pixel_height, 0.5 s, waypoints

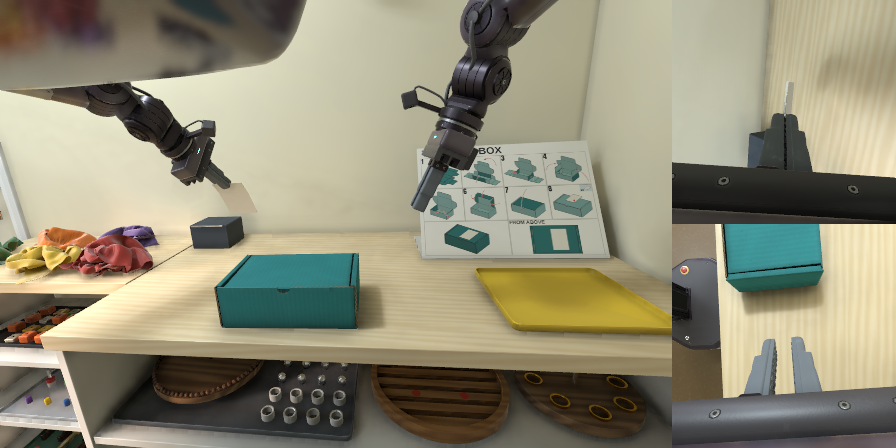R 137 113 530, -42 91 4, 10 0 100, 13. L -272 87 755, 37 68 64, -9 71 -70, 0. Base. Camera 304, -1 26 97, 100 5 0

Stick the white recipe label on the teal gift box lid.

R419201191 L260191211500498500501
